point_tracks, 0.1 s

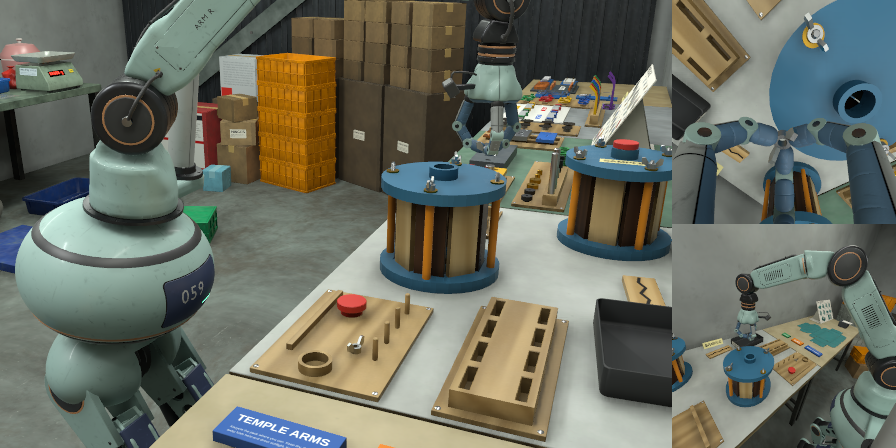R 256 -119 1157, -2 94 33, 1 -33 94, 11, tips 0 -15 132, 11 7 132, -10 6 131. Base. Camera 516, 0 -94 -33
0: (492.9, 80.5, 1.117)
1: (488.2, 154.6, 1.142)
2: (484.6, 150.4, 1.171)
3: (0.000, -0.015, 0.132)
4: (0.011, 0.007, 0.132)
5: (-0.010, 0.006, 0.131)
base: (0.000, 0.000, 0.000)

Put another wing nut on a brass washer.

0: (500.4, 71.4, 1.134)
1: (497.2, 143.9, 1.165)
2: (490.8, 141.5, 1.182)
3: (0.000, -0.008, 0.128)
4: (0.003, -0.001, 0.126)
5: (-0.004, 0.004, 0.127)
